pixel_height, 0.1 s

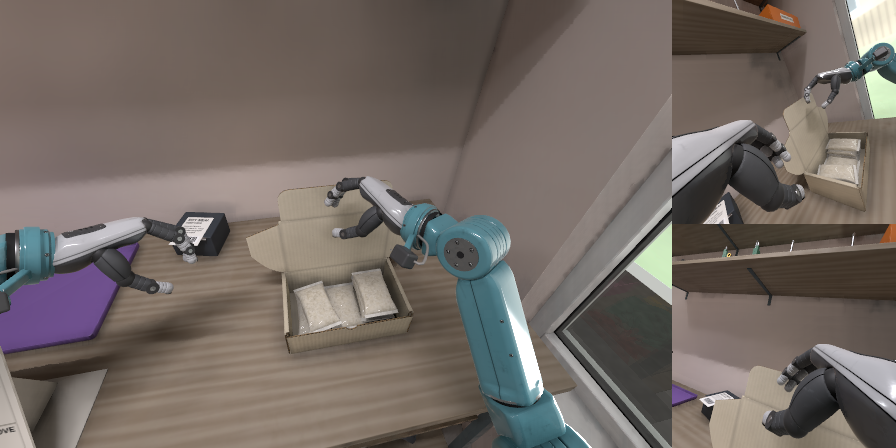R 0 300 379, -72 64 28, -18 -56 81, 40, tips 15 19 124, 21 74 125, 4 75 125. L -242 327 279, 49 87 9, -43 33 -84, 36, tips 15 -22 125, 21 -73 125, 4 -74 125. Base. Head -4 40. Camera 583, 0 64 77, 100 0 0

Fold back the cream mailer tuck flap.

R338205302494502498501t500500500i500500500m500500500 L183269245497487486503t500503500i500499500m500500500 B500500500
